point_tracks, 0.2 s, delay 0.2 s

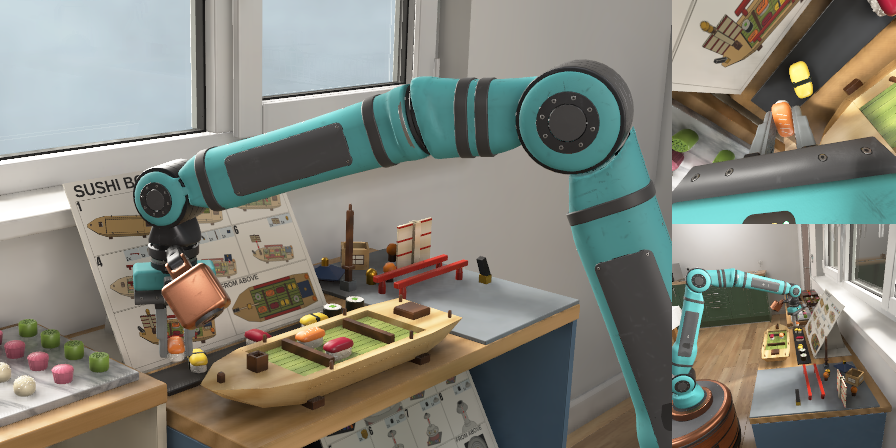R -227 174 1437, -2 97 25, 98 -4 21, 23. Camera 596, 2 -97 -25
0: (173.1, 264.8, 1.406)
1: (159.3, 346.8, 1.432)
2: (190.3, 344.9, 1.442)

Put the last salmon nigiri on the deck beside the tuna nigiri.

0: (239.2, 238.2, 1.388)
1: (225.5, 319.3, 1.423)
2: (254.0, 322.4, 1.413)
